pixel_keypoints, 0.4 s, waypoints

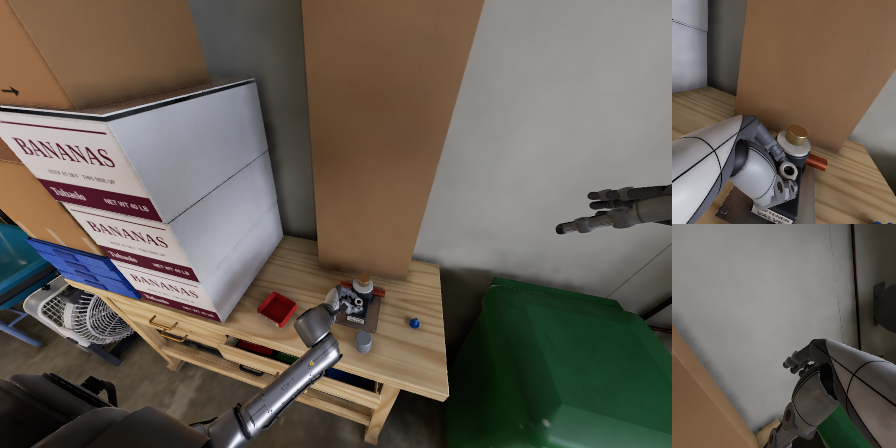R 409 -21 388, -39 4 92, 86 -35 38, 104, tips 9 -10 133, 25 112 135, 7 113 135, -11 113 131. L 73 267 804, 75 37 54, 25 60 -76, 11, tips 15 -30 134, 17 -67 136, 7 -47 77, -11 -44 68. Camera 789, 0 -78 -62

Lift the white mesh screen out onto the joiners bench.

R871466498727499499761462499 L490592465519609474517601464t501490498i502512496m500500495r500499495
